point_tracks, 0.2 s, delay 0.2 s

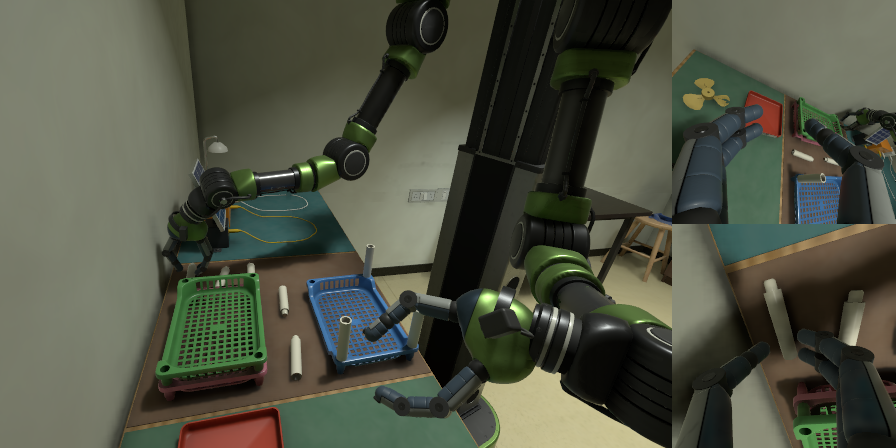R -377 110 863, -16 89 43, 98 9 17, 30, tips 0 -24 145, 12 23 147, -12 23 147. L 52 146 358, -92 33 20, -17 -82 55, 46, tips 0 32 145, 12 -31 147, -12 -31 147. Base. Camera 538, 7 -90 -42
0: (186.8, 224.3, 0.811)
1: (178.1, 265.1, 0.858)
2: (198.6, 266.4, 0.867)
3: (0.000, -0.024, 0.145)
4: (0.012, 0.023, 0.147)
5: (-0.012, 0.023, 0.147)
10: (499.1, 330.8, 0.333)
11: (376.6, 330.0, 0.376)
12: (392.1, 394.3, 0.340)
13: (0.000, 0.032, 0.145)
14: (0.012, -0.031, 0.147)
15: (-0.012, -0.031, 0.147)
base: (0.000, 0.000, 0.000)

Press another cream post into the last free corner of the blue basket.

0: (187.8, 229.4, 0.816)
1: (178.7, 269.6, 0.863)
2: (199.1, 271.0, 0.872)
3: (0.000, -0.024, 0.146)
5: (-0.012, 0.022, 0.147)
10: (498.9, 330.9, 0.333)
11: (376.4, 329.9, 0.376)
12: (392.0, 394.7, 0.340)
